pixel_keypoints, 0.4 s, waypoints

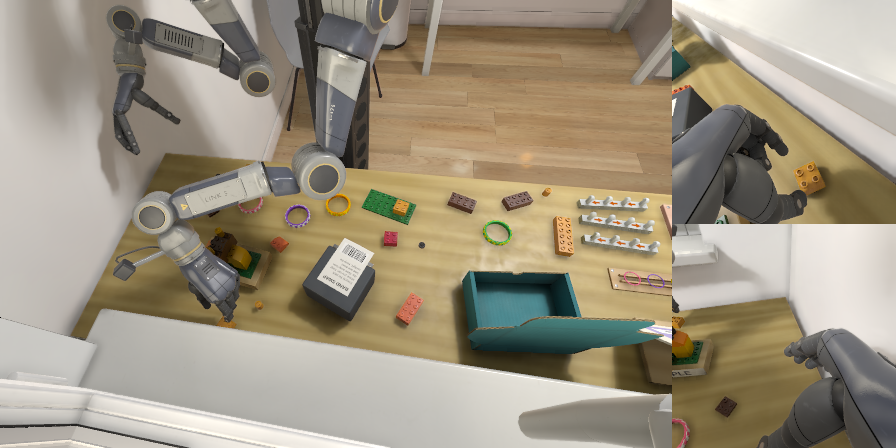R -432 -215 815, 50 71 50, -64 69 -34, 96, tips 15 -12 123, 21 106 124, 4 106 125, -13 107 122, -28 104 102. L -247 180 708, -9 71 70, -86 -41 30, 26, tips 15 -18 124, 15 -75 126, 6 -44 74, -10 -41 65, -21 -40 59. Base. Camera 1521, -7 -49 -87

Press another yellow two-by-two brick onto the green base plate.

R279297500339344500300387500 L379603561381642553396655557t500500501i500500500m500500499r500500500l500500499 B500500500
